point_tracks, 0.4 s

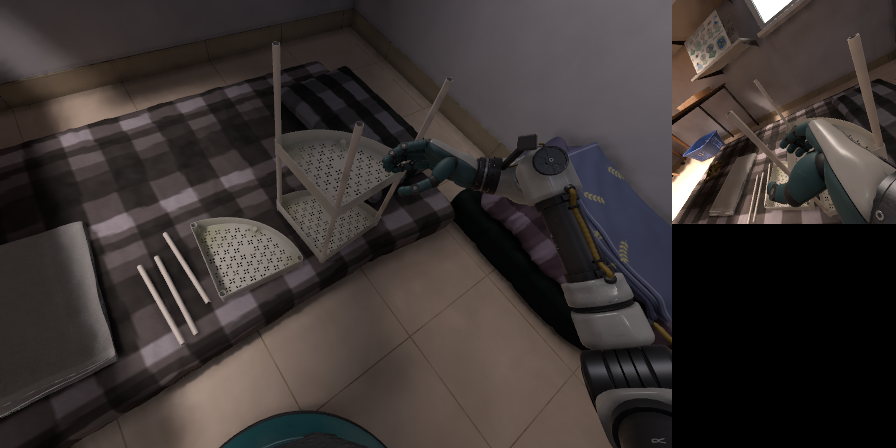R 113 -90 571, -92 39 6, -33 -84 44, 53, tips 15 13 124, 21 81 126, 4 81 125, -13 82 122, -27 83 109. Base. Head -17 32. Camera 1018, 14 -48 -86
0: (457.4, 147.5, 0.564)
1: (404.7, 189.7, 0.555)
2: (388.1, 159.3, 0.587)
3: (0.015, 0.013, 0.124)
4: (0.021, 0.081, 0.126)
5: (0.004, 0.081, 0.125)
6: (-0.013, 0.082, 0.122)
7: (-0.027, 0.083, 0.109)
base: (0.000, 0.000, 0.000)
head: (-0.301, 0.555)

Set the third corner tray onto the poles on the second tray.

0: (441.0, 191.1, 0.598)
1: (394.5, 235.8, 0.604)
2: (379.4, 210.4, 0.630)
3: (0.015, 0.017, 0.124)
4: (0.021, 0.075, 0.126)
5: (0.004, 0.075, 0.125)
6: (-0.013, 0.075, 0.122)
7: (-0.028, 0.077, 0.109)
base: (0.000, 0.000, -0.001)
